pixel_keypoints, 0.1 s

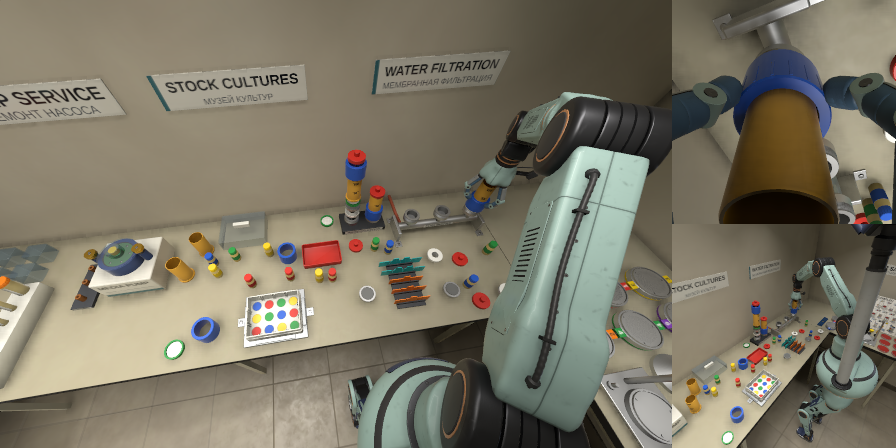R 476 -89 820, 1 57 82, -66 62 -43, 55, tips 0 -36 146, 30 17 146, -30 17 146. Base. Head -9 54. Camera 770, 0 -58 -81

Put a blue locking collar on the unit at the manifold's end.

R661420507645453502638468510t500507498i491493497m509496498 B500500500
